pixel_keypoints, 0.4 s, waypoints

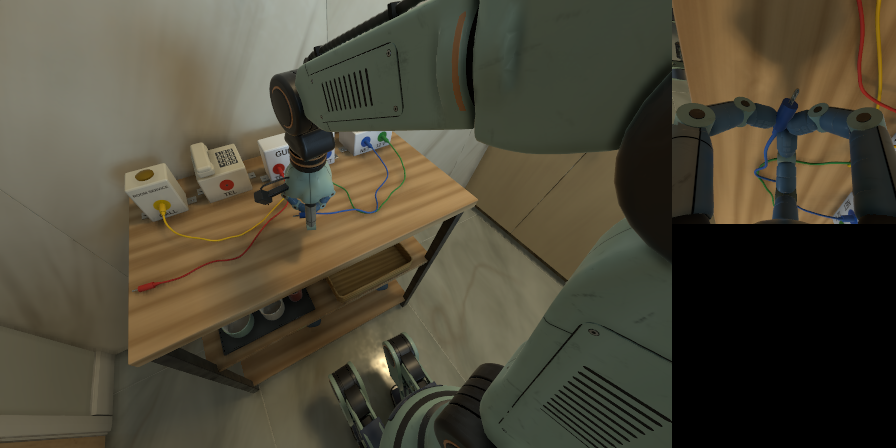R -57 -19 523, -8 57 82, -13 -82 56, 8, tips 0 -15 132, 7 8 130, -7 7 130. Base. Camera 460, 0 -63 -78

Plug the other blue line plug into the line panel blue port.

R490398555481460558484451548t500508496i496494495m504495497
